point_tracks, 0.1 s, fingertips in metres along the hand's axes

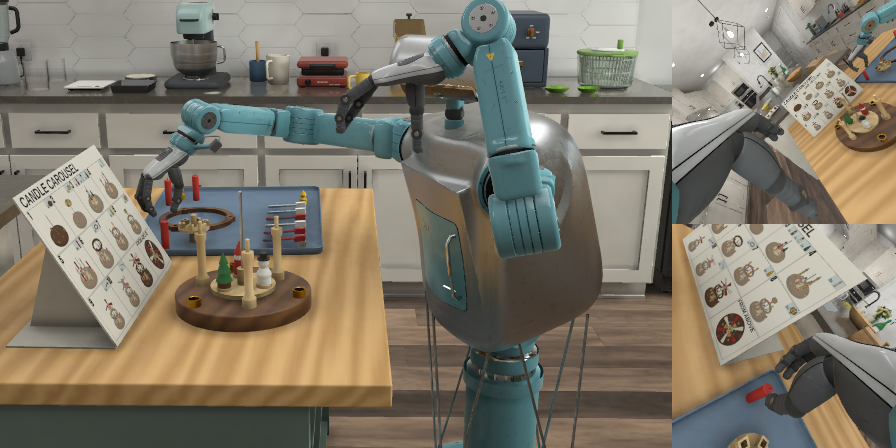R -386 -35 1878, 0 96 30, -88 14 -46, 33, tips 15 23 124, 24 71 126, 6 71 125. L 67 -135 1265, -25 91 32, 96 28 -4, 96, tips 15 12 123, 21 -106 124, 4 -106 125. Base. Camera 626, 0 -96 -30
0: (158.4, 154.6, 1.842)
1: (173.3, 205.7, 1.890)
2: (150.1, 209.0, 1.866)
3 thumb: (0.015, 0.023, 0.124)
4 index: (0.024, 0.071, 0.126)
5 middle: (0.006, 0.071, 0.125)
10: (402.1, 55.2, 1.227)
11: (417.0, 144.0, 1.263)
12: (342.7, 122.7, 1.267)
13 thumb: (0.015, 0.012, 0.123)
14 index: (0.021, -0.106, 0.124)
15 middle: (0.004, -0.106, 0.125)
base: (0.000, 0.000, 0.000)

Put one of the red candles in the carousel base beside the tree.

0: (159.0, 163.3, 1.848)
1: (174.0, 214.0, 1.896)
2: (150.8, 217.4, 1.871)
5 middle: (0.006, 0.070, 0.125)
10: (401.9, 55.4, 1.226)
11: (416.9, 144.2, 1.262)
12: (342.6, 122.9, 1.267)
